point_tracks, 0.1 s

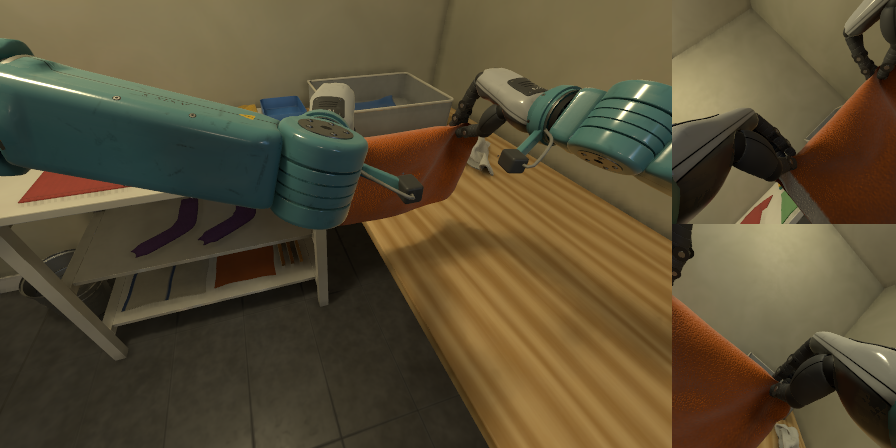R 201 -163 478, -20 13 97, -22 -97 9, 0, tips 15 34 124, 22 49 125, 3 50 126. L 1 -122 431, 0 11 99, -1 99 -11, 0, tips 15 -39 124, 21 -54 126, 5 -54 125. Base. Head -6 41. Camera 501, 0 -75 -66
0: (518.7, 76.8, 0.361)
1: (460.7, 128.1, 0.477)
2: (457.5, 116.4, 0.479)
3: (0.015, 0.034, 0.124)
4: (0.022, 0.049, 0.125)
5: (0.003, 0.050, 0.126)
10: (335.8, 95.2, 0.312)
11: (335.8, 146.3, 0.430)
12: (335.9, 133.1, 0.432)
13: (0.015, -0.039, 0.124)
14: (0.021, -0.054, 0.126)
15: (0.005, -0.054, 0.125)
base: (0.000, 0.000, 0.000)
head: (-0.101, 0.722)

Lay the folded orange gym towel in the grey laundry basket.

0: (518.0, 77.0, 0.363)
1: (460.2, 128.1, 0.478)
2: (457.1, 116.5, 0.480)
3: (0.019, 0.064, 0.111)
4: (0.018, 0.029, 0.115)
5: (0.005, 0.040, 0.120)
10: (335.5, 95.5, 0.313)
11: (335.6, 146.4, 0.431)
12: (335.7, 133.2, 0.433)
13: (0.019, -0.065, 0.111)
14: (0.020, -0.034, 0.117)
15: (0.005, -0.045, 0.121)
base: (0.031, 0.007, -0.010)
